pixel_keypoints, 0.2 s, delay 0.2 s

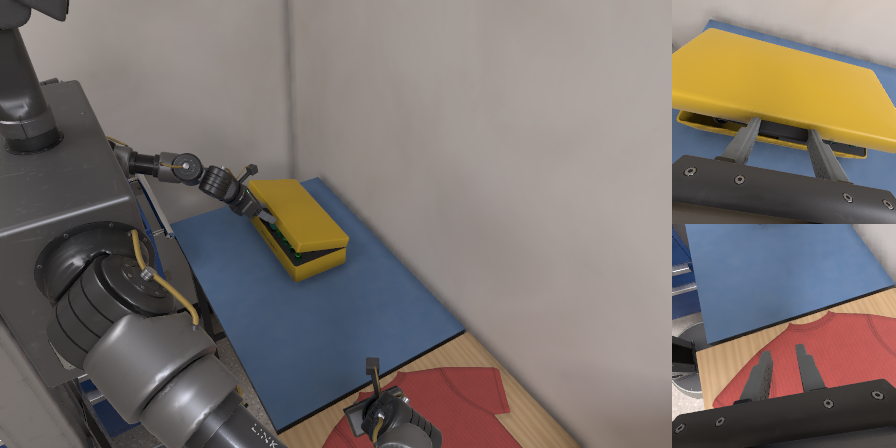R 63 363 990, -12 20 97, 92 -35 18, 30. L -207 -33 1458, 54 37 76, 52 57 -64, 60. Base. Camera 1072, 3 -76 -65

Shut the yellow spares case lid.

R542780500 L401468509433502510424482506 B500500500
